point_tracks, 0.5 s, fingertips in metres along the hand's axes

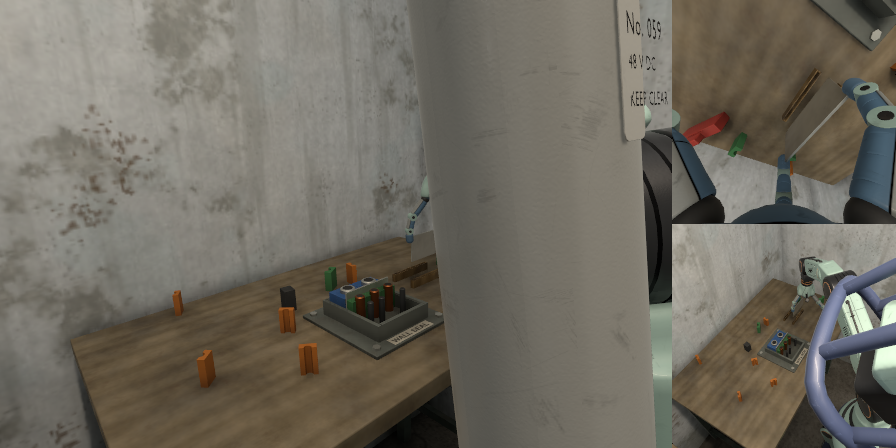R 248 25 962, 6 97 24, -63 -15 76, 142, tips 0 -111 126, 65 38 146, -65 37 146. Base. Camera 397, -6 -97 -24
0: (439.9, 183.5, 0.934)
1: (469.8, 240.0, 0.901)
2: (413.1, 228.3, 1.024)
3 thumb: (0.000, -0.111, 0.126)
4 index: (0.065, 0.038, 0.146)
5 middle: (-0.065, 0.037, 0.146)
base: (0.000, 0.000, 0.000)

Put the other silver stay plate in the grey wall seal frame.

0: (424.0, 183.6, 0.821)
1: (453.6, 250.1, 0.797)
2: (392.6, 230.6, 0.917)
3 thumb: (0.000, -0.112, 0.126)
4 index: (0.051, 0.036, 0.149)
5 middle: (-0.051, 0.035, 0.149)
